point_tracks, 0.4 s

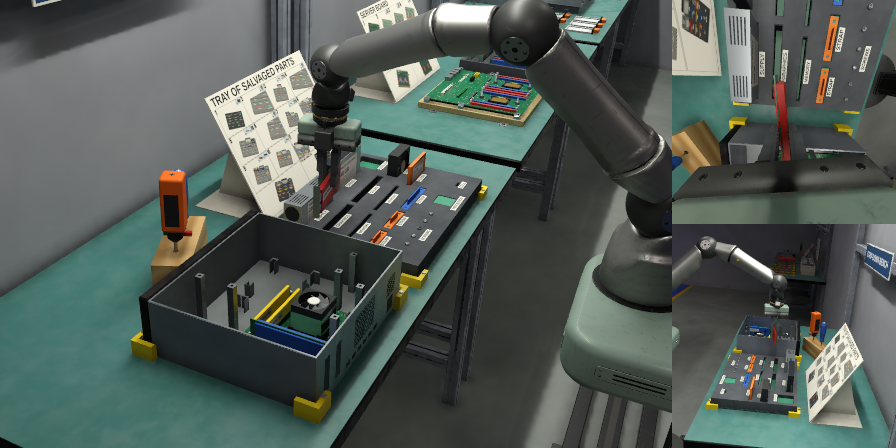R -15 -86 1434, -3 87 49, 96 16 -23, 12. Base. Camera 800, 3 -87 -49
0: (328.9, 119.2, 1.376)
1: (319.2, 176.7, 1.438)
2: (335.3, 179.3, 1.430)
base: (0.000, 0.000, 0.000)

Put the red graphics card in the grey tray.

0: (336.2, 119.9, 1.458)
1: (329.5, 174.3, 1.520)
2: (338.4, 176.5, 1.513)
